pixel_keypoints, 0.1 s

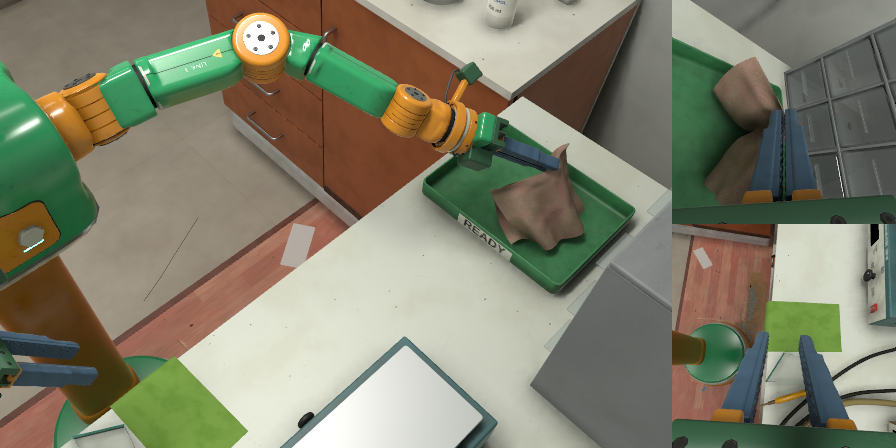R -278 147 686, 44 25 86, 67 55 -50, 30. L 298 -85 913, 91 27 32, 36 -14 -92, 2. Camera 802, 1 -59 -81

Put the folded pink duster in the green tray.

R141693500229682500251729500 L624369522698405524685410528
